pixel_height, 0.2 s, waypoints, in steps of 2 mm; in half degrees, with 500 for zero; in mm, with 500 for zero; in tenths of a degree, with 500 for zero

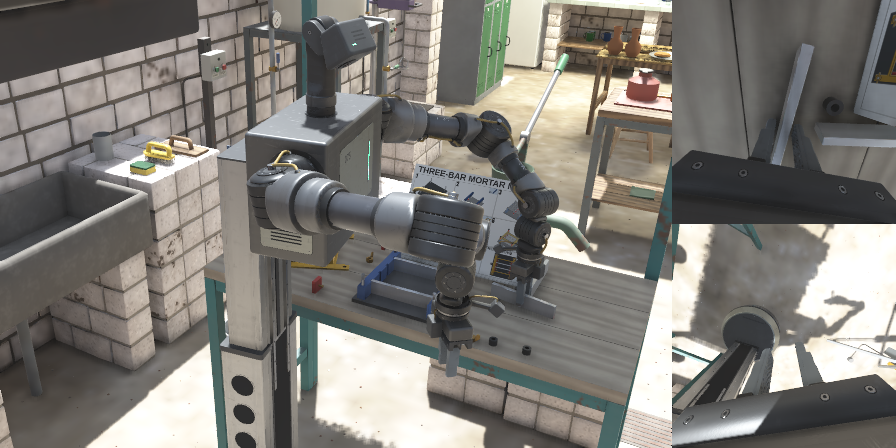R 230 861 1153, 0 100 0, 20 0 -98, 32. L 533 1043 1707, 0 100 0, 65 0 76, 24. Base. Camera 1933, 0 43 90, 100 -1 0

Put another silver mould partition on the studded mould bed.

R446363536 L522298442500500500500 B500500500
